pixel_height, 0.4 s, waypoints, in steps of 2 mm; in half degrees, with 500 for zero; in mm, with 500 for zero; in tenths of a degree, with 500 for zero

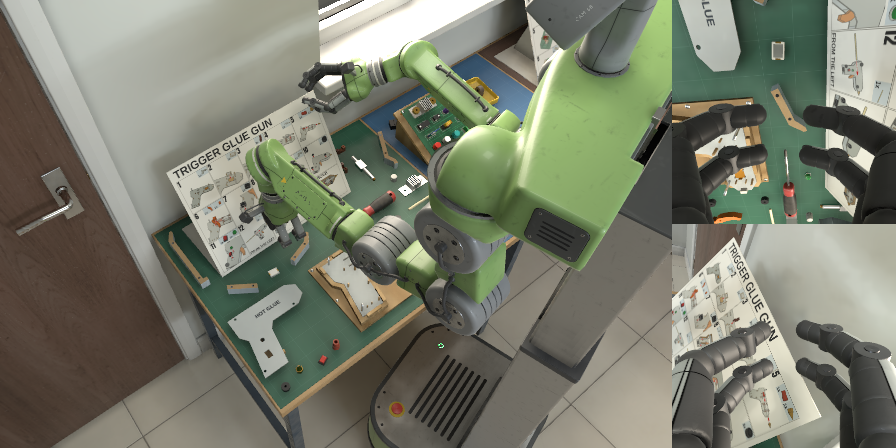R -65 915 1022, -92 39 2, -19 -50 84, 20, tips 18 -18 147, 18 18 146, -18 18 146, -18 -18 146. L -127 1134 793, 4 100 3, -53 0 85, 26, tips 18 21 131, 18 -21 130, -18 -21 130, -18 21 130. Base. Camera 2009, 0 81 58, 100 0 0

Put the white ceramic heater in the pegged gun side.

R308093547500500500500t500500500i500500501m500500500r500500500 L279268373500501500501i500499500m500499500r500501500 B500500500
